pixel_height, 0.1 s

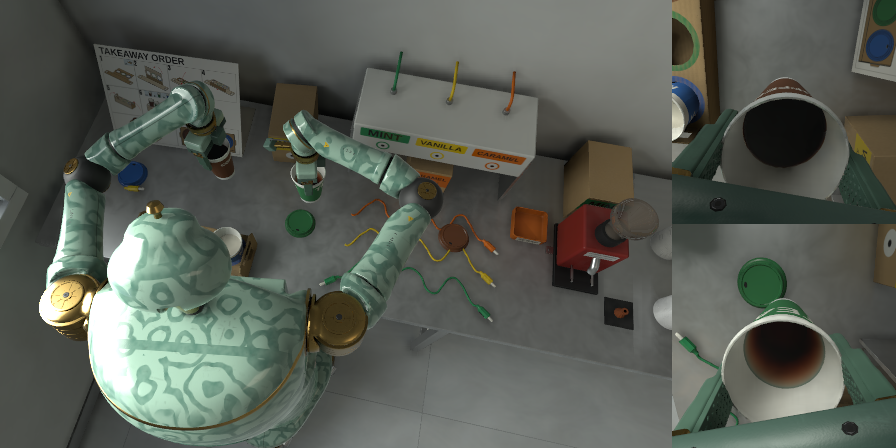R -57 1042 546, 0 100 0, -5 0 100, 74. L -297 1015 601, 0 100 -1, 35 1 94, 76. Base. Camera 1277, 1 93 37, 100 -1 0

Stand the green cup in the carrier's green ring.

R308176237500500500497 L214151264500500500497 B504534523
